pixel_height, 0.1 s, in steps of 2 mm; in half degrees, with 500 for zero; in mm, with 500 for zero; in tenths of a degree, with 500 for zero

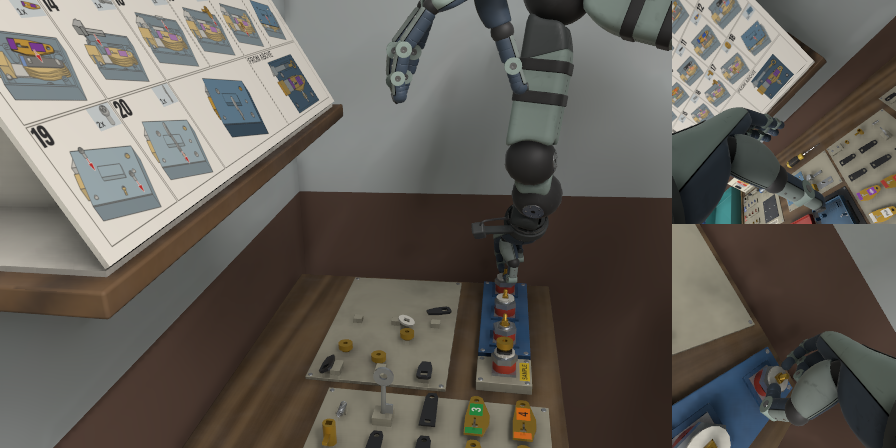R 256 479 999, -2 100 -1, -2 1 100, 13, tips 15 21 91, 14 55 92, 5 37 56, -8 35 50. L 99 87 558, 0 100 0, 100 0 -9, 81, tips 13 10 103, 18 -89 104, 3 -89 105, -11 -90 102. Base. Camera 1320, -2 34 94, 100 6 0

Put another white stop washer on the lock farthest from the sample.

R504277420500500500487t499502499i500495498m500500500r500500500 L458084617500500500500 B500500500
